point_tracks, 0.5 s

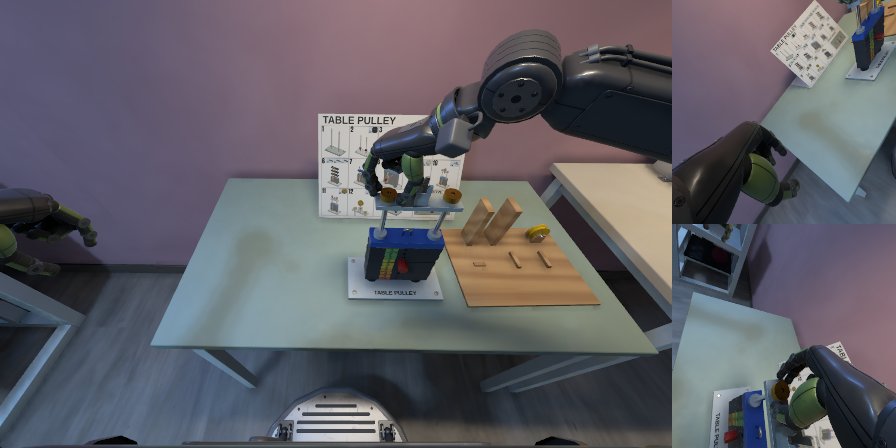R 90 -54 431, 0 66 75, -80 -45 40, 32, tips 14 23 124, 23 71 126, 6 71 125, -10 40 65, -22 39 59. L -395 43 372, 1 66 75, -43 68 -59, 23, tips 15 -20 125, 15 -74 125, 6 -43 74, -10 -40 66, -21 -39 60. Base. Head 0 49. Camera 584, 0 -66 -75
0: (400.9, 124.9, 0.341)
1: (401.2, 198.0, 0.420)
2: (374.3, 185.8, 0.441)
3: (0.014, 0.023, 0.124)
4: (0.023, 0.071, 0.126)
5: (0.006, 0.071, 0.125)
6: (-0.010, 0.040, 0.065)
7: (-0.022, 0.039, 0.059)
10: (-18.9, 191.0, 0.281)
11: (52.0, 263.5, 0.359)
12: (82.9, 241.6, 0.384)
13: (0.015, -0.020, 0.125)
14: (0.015, -0.074, 0.125)
15: (0.006, -0.043, 0.074)
16: (-0.010, -0.040, 0.066)
17: (-0.021, -0.039, 0.060)
base: (0.000, 0.000, 0.000)
head: (0.001, 0.848)

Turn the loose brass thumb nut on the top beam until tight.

0: (400.9, 124.9, 0.342)
1: (394.6, 194.3, 0.427)
2: (380.2, 188.6, 0.437)
3: (0.016, 0.037, 0.122)
4: (0.023, 0.059, 0.124)
5: (0.006, 0.061, 0.124)
6: (-0.010, 0.040, 0.066)
10: (-18.3, 190.9, 0.282)
11: (52.4, 263.2, 0.359)
12: (83.1, 241.5, 0.385)
16: (-0.010, -0.040, 0.065)
